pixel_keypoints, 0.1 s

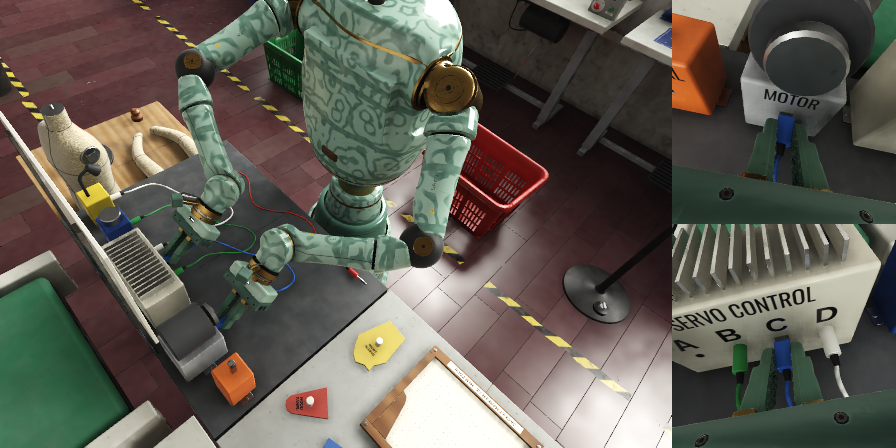R -390 75 1001, -64 77 9, -69 -62 39, 15. L -242 207 915, -61 78 10, -69 -60 40, 15. Base. Camera 922, 9 -61 -79

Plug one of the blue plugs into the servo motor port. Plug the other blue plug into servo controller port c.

R362492497334553499329545493 L418581495382640491387650497 B500500500
